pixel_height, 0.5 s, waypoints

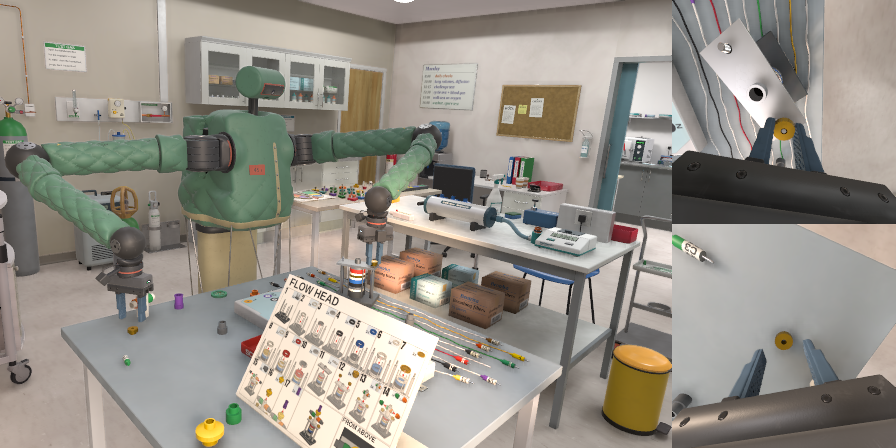R -534 589 1249, 1 100 0, -97 1 23, 50. L 151 494 1555, 0 100 0, 91 0 42, 25. Base. Camera 642, 1 23 97, 100 -5 0

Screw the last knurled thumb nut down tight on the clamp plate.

R132323029500501500495 L372260148500501500488 B500500500
